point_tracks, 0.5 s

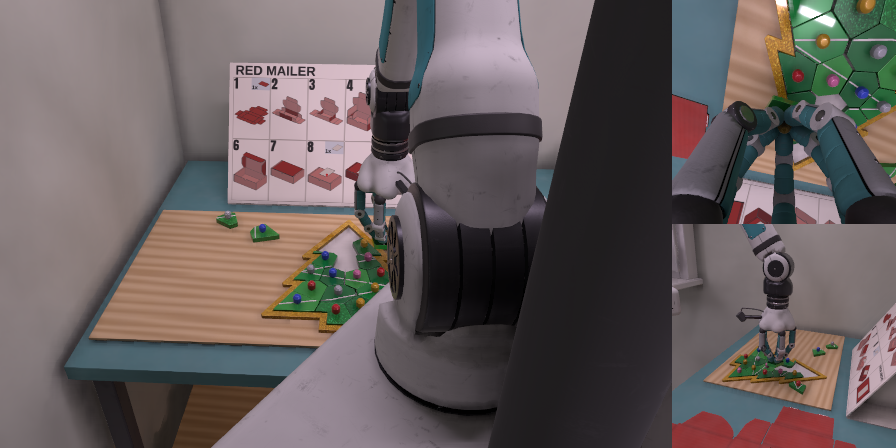R 86 12 974, 0 84 54, -79 -33 51, 10, tips 0 -13 147, 13 -4 147, 8 11 147, -7 10 147, -12 -4 147. Base. Camera 1412, 0 -84 -55
0: (387.8, 168.3, 0.909)
1: (391.5, 232.9, 0.966)
2: (377.2, 227.0, 0.982)
3: (0.000, -0.013, 0.147)
4: (0.013, -0.004, 0.147)
5: (0.008, 0.011, 0.147)
6: (-0.007, 0.010, 0.147)
7: (-0.012, -0.004, 0.147)
base: (0.000, 0.000, 0.000)

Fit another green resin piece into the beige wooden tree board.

0: (370.1, 167.3, 0.910)
1: (373.4, 228.5, 0.977)
2: (362.1, 229.3, 0.974)
3: (0.000, -0.009, 0.145)
4: (0.006, -0.002, 0.144)
5: (0.004, 0.006, 0.144)
6: (-0.004, 0.005, 0.143)
7: (-0.005, -0.002, 0.143)
